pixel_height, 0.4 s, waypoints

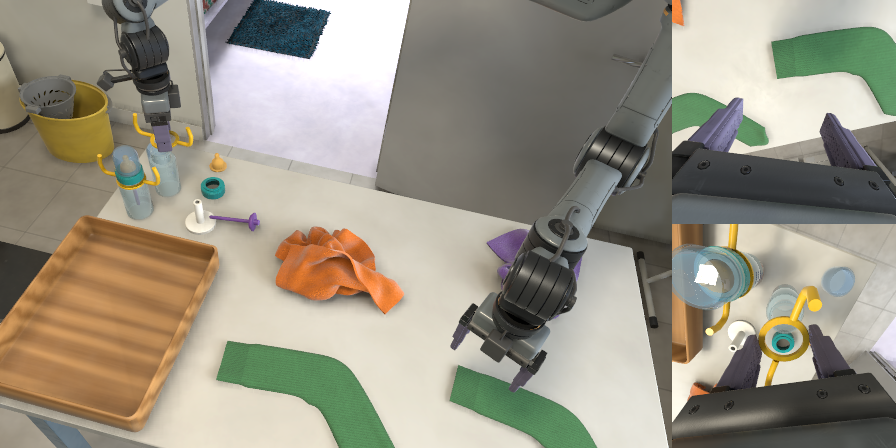R -300 760 876, 1 100 0, -25 1 97, 59. L 301 741 378, 0 100 0, 77 0 -64, 94. Base. Camera 926, 7 76 65, 100 -9 0

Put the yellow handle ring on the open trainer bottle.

R157140150501507501493 L487359184500500500500 B500500500
